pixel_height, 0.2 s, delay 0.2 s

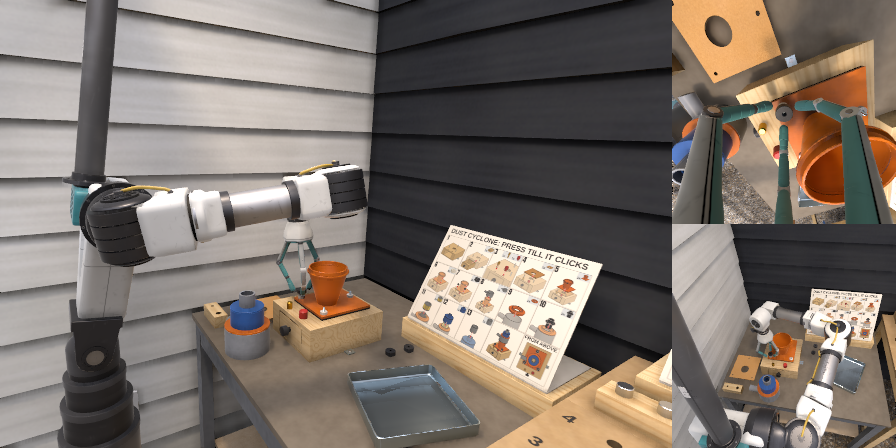R -84 447 1133, 8 100 -3, 95 -8 -30, 40, tips 0 -27 199, 22 13 199, -23 13 199. Base. Camera 579, 1 22 98, 100 -4 0

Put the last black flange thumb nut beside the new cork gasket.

R301289128500500500499t500502500i498499500m502499500 B500500500
